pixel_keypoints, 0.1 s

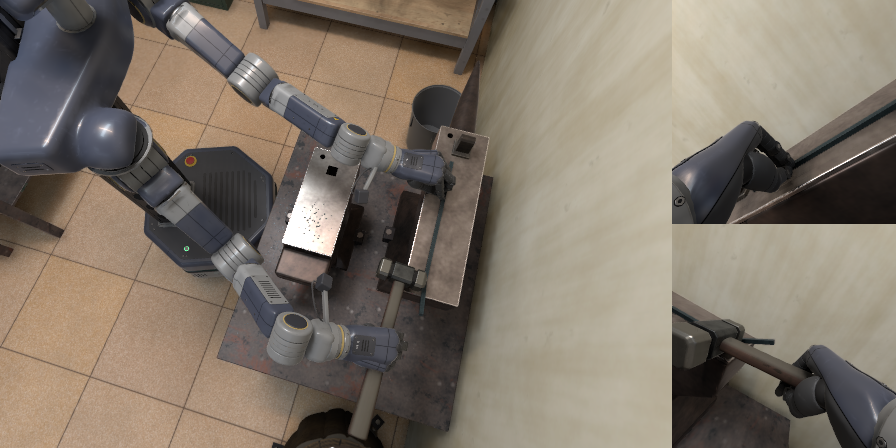R 118 226 788, 46 19 87, 88 7 -48, 0, tips 9 52 117, 19 42 118, 6 40 77, -10 36 68, -23 36 63. L 233 -70 868, 57 39 73, -79 2 61, 0, tips 13 -41 124, 22 -49 125, 4 -52 125, -12 -46 121, -28 -49 109. Camera 1646, 0 -32 -95

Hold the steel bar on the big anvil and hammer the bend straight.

R535673494550662498562666494t506508496i503499500m501501495r501502494l502502495 L580412504598452504607452504t501497499i500499500m500502500r500501500l500500500
